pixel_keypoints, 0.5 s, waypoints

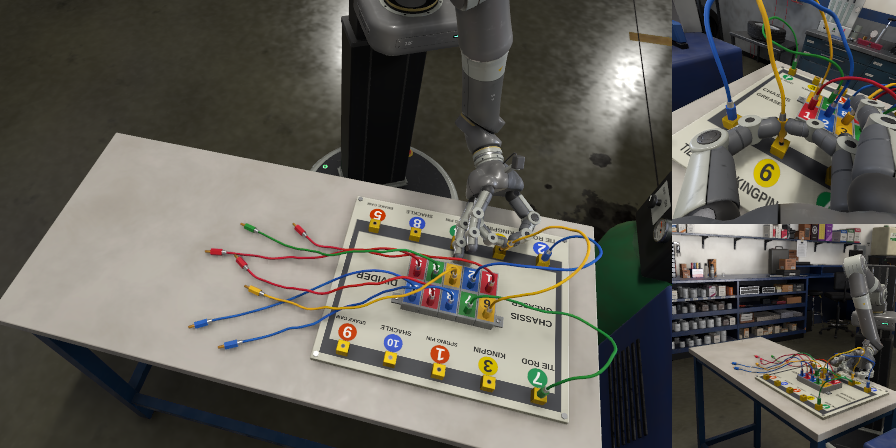R 343 41 1004, 11 94 -32, -97 4 -22, 4, tips 0 -16 158, 30 95 176, 0 11 161, -30 95 176. Base. Camera 919, 0 -56 -83

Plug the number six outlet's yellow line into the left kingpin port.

R654447509670528509662529510t500516490m500474482 B500500500
